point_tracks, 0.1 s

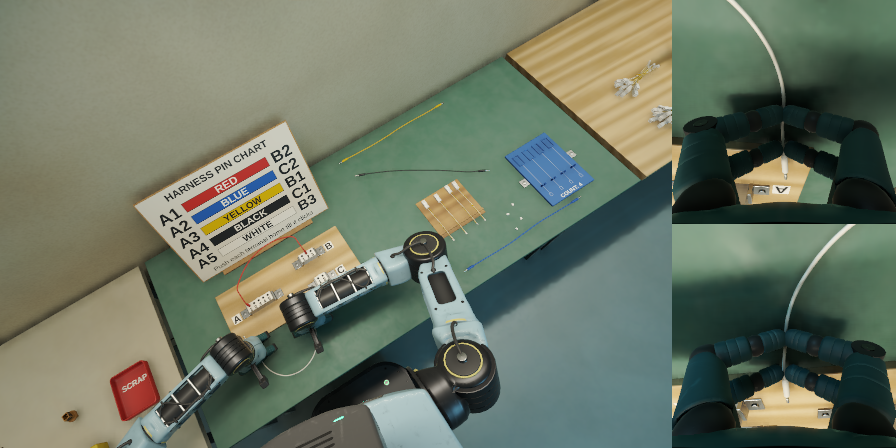R -64 261 1051, 8 31 95, -90 42 -6, 0, tips 19 -5 112, 19 7 112, -19 8 111, -19 -8 111. L -209 347 1034, 6 31 95, -80 58 -14, 0, tips 19 5 112, 19 -7 112, -19 -8 111, -19 8 111. Base. Camera 1056, -12 -39 -92
0: (304.6, 315.4, 0.938)
1: (314.8, 317.4, 1.052)
2: (308.1, 320.7, 1.051)
3: (0.019, -0.005, 0.112)
4: (0.019, 0.007, 0.112)
5: (-0.019, 0.008, 0.111)
6: (-0.019, -0.008, 0.111)
10: (243.8, 352.9, 0.920)
11: (253.6, 355.1, 1.033)
12: (259.8, 350.4, 1.035)
13: (0.019, 0.005, 0.112)
14: (0.019, -0.007, 0.112)
15: (-0.019, -0.008, 0.111)
16: (-0.019, 0.008, 0.111)
base: (0.000, 0.000, 0.000)

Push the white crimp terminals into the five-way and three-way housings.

0: (304.2, 309.1, 0.912)
1: (313.4, 316.3, 1.023)
2: (306.3, 319.1, 1.021)
3: (0.019, 0.005, 0.102)
4: (0.019, -0.007, 0.098)
5: (-0.019, -0.007, 0.099)
6: (-0.019, 0.008, 0.098)
10: (237.3, 350.9, 0.893)
11: (252.2, 354.6, 1.004)
12: (258.2, 349.3, 1.006)
13: (0.019, -0.004, 0.102)
14: (0.019, 0.007, 0.099)
15: (-0.019, 0.007, 0.099)
16: (-0.019, -0.007, 0.099)
